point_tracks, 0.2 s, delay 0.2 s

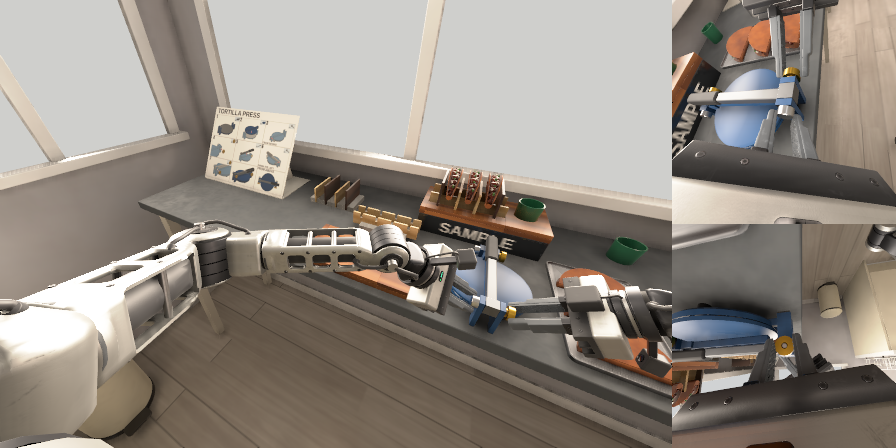R 321 162 434, -63 29 72, -47 59 -65, 24. L 249 143 468, 80 50 35, -40 86 -32, 21. Base. Head 24 34. Camera 438, 0 -83 -56
0: (615.5, 312.6, 0.347)
1: (516.7, 304.7, 0.448)
2: (517.1, 325.6, 0.419)
10: (423.4, 271.0, 0.426)
11: (463.3, 308.4, 0.461)
12: (468.1, 287.9, 0.474)
base: (0.000, 0.000, 0.000)
head: (0.424, 0.598)

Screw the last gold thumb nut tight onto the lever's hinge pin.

0: (612.0, 305.7, 0.356)
1: (515.9, 310.1, 0.442)
2: (516.8, 318.6, 0.427)
10: (416.6, 289.2, 0.421)
11: (462.5, 305.7, 0.468)
12: (467.9, 288.4, 0.466)
